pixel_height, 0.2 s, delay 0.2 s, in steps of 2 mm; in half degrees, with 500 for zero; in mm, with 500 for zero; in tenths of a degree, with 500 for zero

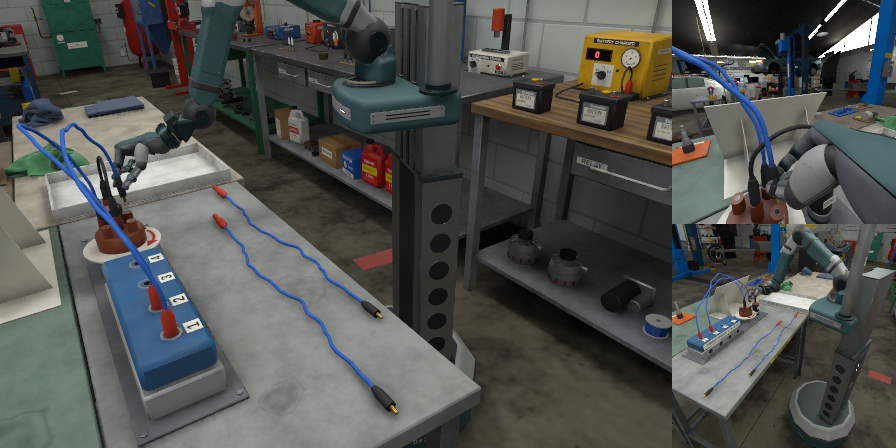R -502 396 1041, -29 69 -67, -95 -14 27, 3, tips 16 29 124, 17 51 125, 6 45 63. Base. Camera 1414, -2 45 89, 100 5 0

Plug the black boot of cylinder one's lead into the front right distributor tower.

R120188501497500506497t504526490i505476488m500500500 B500500500
